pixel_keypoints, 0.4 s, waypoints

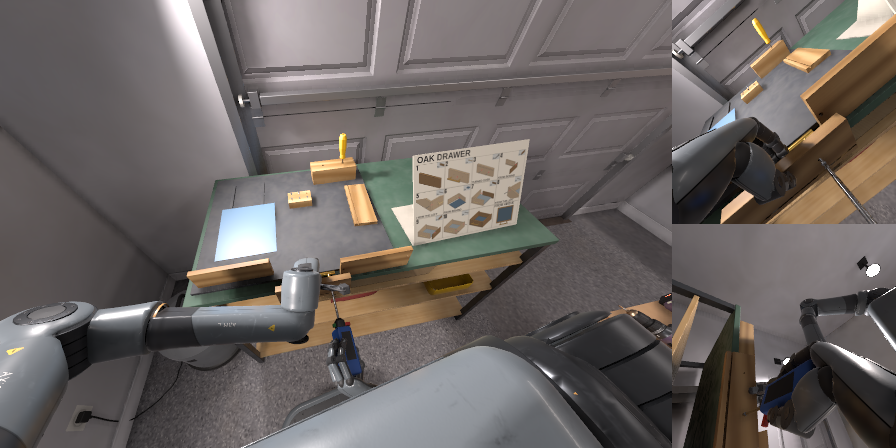R 18 312 576, -19 -78 59, -79 -23 -57, 37, tips 17 20 123, 26 71 125, 6 75 124, -14 67 121. L -63 174 651, 1 67 74, 13 74 -66, 11, tips 17 -34 123, 25 -62 124, 6 -61 125, -14 -60 121. Base. Camera 635, 0 -66 -75

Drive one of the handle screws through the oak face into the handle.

R517763504512676497499678512t506543483i498470489m499480493r500499499 L473553500478592506477583495t507458476i498526488m500513494r499505499 B500500500
